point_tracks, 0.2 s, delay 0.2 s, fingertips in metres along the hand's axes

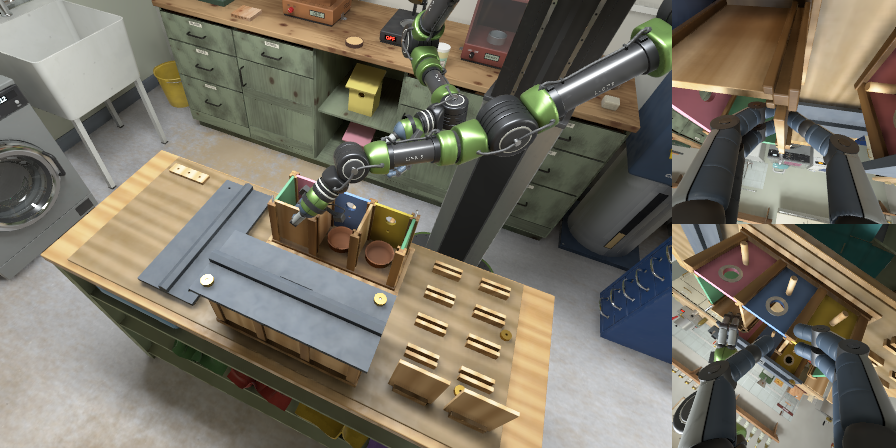R 135 -153 1024, -56 79 24, 79 42 45, 22, tips 0 -20 145, 12 19 147, -12 19 146. L -99 -27 983, -44 25 86, -48 74 -47, 3, tips 0 11 145, 12 -10 146, -12 -9 146. Base. Camera 936, 4 -62 -78
0: (410.4, 130.1, 0.995)
1: (378.4, 163.7, 1.015)
2: (389.5, 171.0, 1.033)
3 thumb: (0.000, -0.020, 0.145)
4 index: (0.012, 0.019, 0.147)
5 middle: (-0.012, 0.019, 0.146)
10: (315.4, 198.6, 0.879)
11: (295.1, 215.8, 0.977)
12: (299.7, 209.6, 0.988)
13 thumb: (0.000, 0.011, 0.145)
14 index: (0.012, -0.010, 0.146)
15 middle: (-0.012, -0.009, 0.146)
base: (0.000, 0.000, 0.000)

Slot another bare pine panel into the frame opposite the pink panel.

0: (410.5, 130.1, 0.995)
1: (378.5, 163.7, 1.015)
2: (389.5, 171.0, 1.033)
4 index: (0.012, 0.018, 0.146)
10: (315.6, 203.0, 0.892)
11: (295.8, 219.3, 0.991)
12: (299.7, 213.8, 1.000)
13 thumb: (0.000, -0.002, 0.140)
14 index: (0.012, 0.001, 0.142)
15 middle: (-0.012, 0.003, 0.141)
